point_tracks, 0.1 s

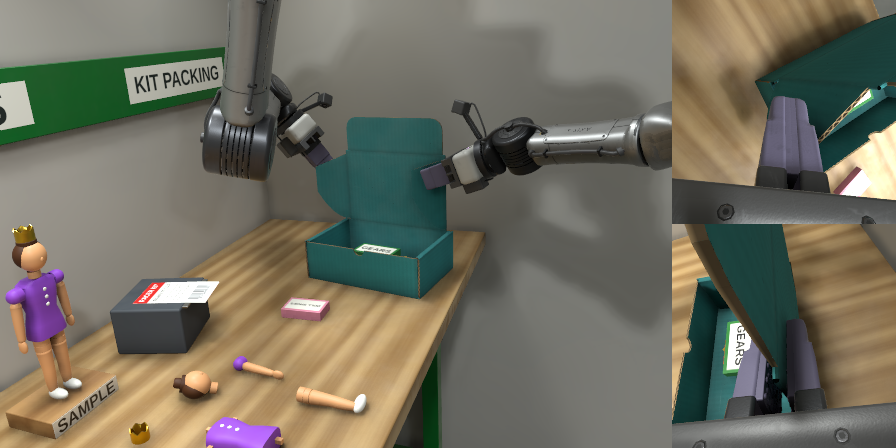R 177 -86 1075, -76 25 60, 53 -31 79, 8. L -23 -123 1190, 64 73 22, 34 -2 -94, 0. Base. Camera 445, -7 -95 -31
0: (490.6, 155.5, 1.002)
1: (427.8, 178.1, 1.064)
2: (433.9, 174.4, 1.086)
10: (284.6, 117.5, 1.164)
11: (325.1, 162.4, 1.181)
12: (322.0, 163.5, 1.200)
base: (0.000, 0.000, 0.000)

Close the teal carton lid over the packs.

0: (490.9, 155.8, 1.002)
1: (428.5, 178.3, 1.065)
2: (434.4, 174.9, 1.086)
10: (278.3, 125.5, 1.139)
11: (319.7, 171.4, 1.156)
12: (316.5, 172.4, 1.174)
